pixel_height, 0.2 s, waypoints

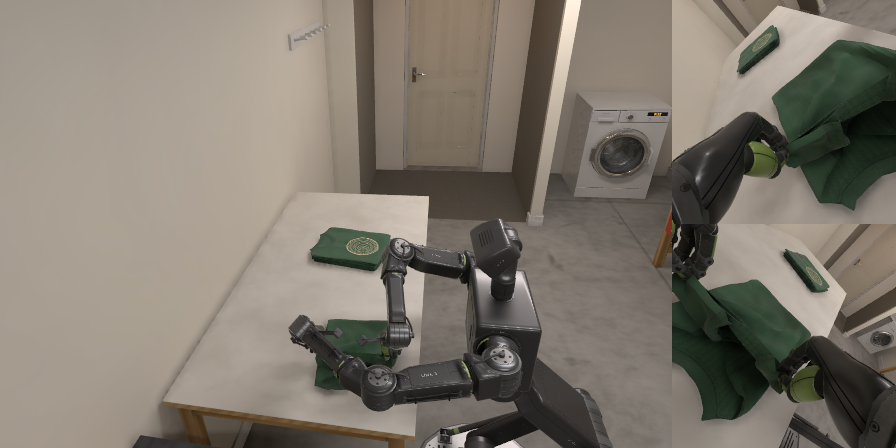R 98 1108 1073, 0 100 0, -8 0 100, 0, tips 15 49 120, 19 60 126, 4 57 124, -13 53 122, -28 55 110. L -122 1110 1113, 0 100 -1, -15 -1 -99, 0, tips 15 -51 119, 18 -60 126, 4 -55 123, -12 -53 122, -27 -56 109. Base. Camera 1201, -3 49 87, 100 6 0

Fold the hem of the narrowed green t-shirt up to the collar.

R385363077500499501500t505522487i501479492m501492496r500500500l500500500 L318358075500500500500t504481489i501521492m500505498r500500500 B500500500
